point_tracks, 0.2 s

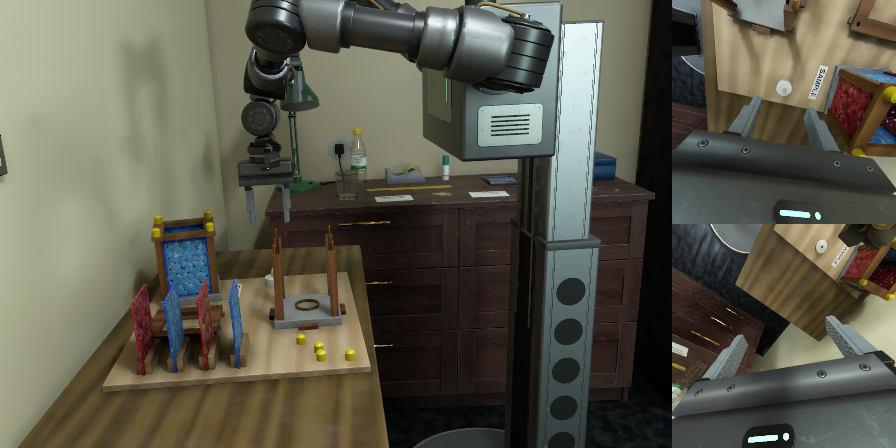R -132 -289 1411, 5 96 26, -65 23 -72, 110. L -139 -14 1273, 5 96 26, -100 7 -5, 60. Base. Camera 488, -5 -96 -27
0: (274.6, 44.8, 1.380)
1: (297.8, 96.4, 1.458)
2: (257.7, 100.8, 1.364)
10: (264.1, 159.5, 1.242)
11: (249.8, 217.5, 1.271)
12: (288.0, 214.9, 1.275)
base: (0.000, 0.000, 0.000)

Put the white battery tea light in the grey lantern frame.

0: (273.1, 44.6, 1.383)
1: (296.7, 95.9, 1.462)
2: (255.9, 100.5, 1.369)
10: (264.7, 181.9, 1.267)
11: (250.3, 238.2, 1.297)
12: (287.8, 235.7, 1.301)
